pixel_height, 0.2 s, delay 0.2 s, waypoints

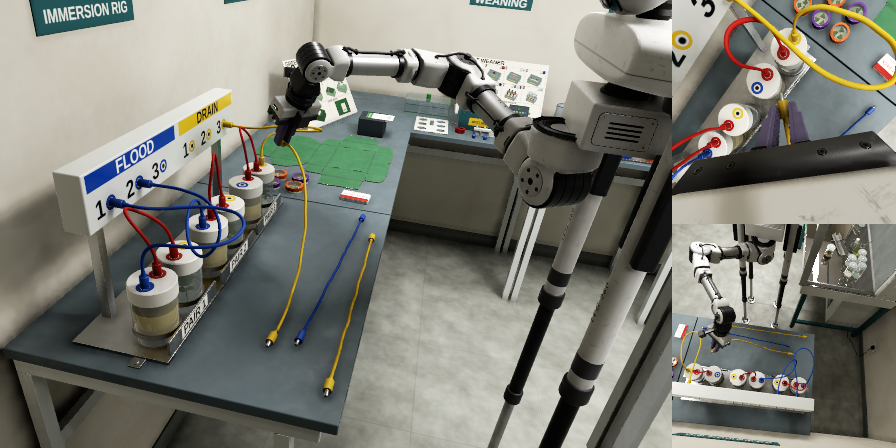R -97 402 1142, -30 89 34, 77 2 64, 14. Camera 668, 4 48 88, 100 -8 0

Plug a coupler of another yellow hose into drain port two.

R241121296507445509487
